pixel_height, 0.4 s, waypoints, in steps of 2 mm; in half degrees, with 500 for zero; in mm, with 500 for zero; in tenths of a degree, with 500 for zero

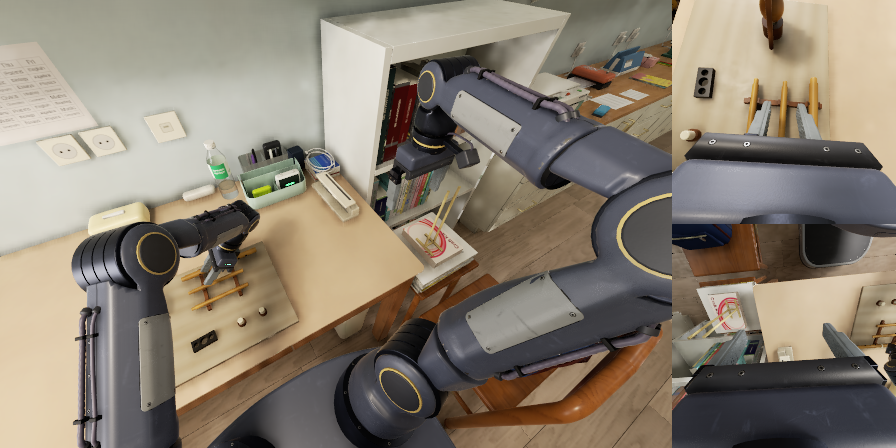R 169 377 412, 0 100 0, -87 0 -49, 110. L -371 652 369, -58 75 -33, -49 0 87, 36. Base. Camera 1479, 0 76 65, 100 0 0

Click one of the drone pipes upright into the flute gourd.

R413193551500500500500 L212281392 B500500500
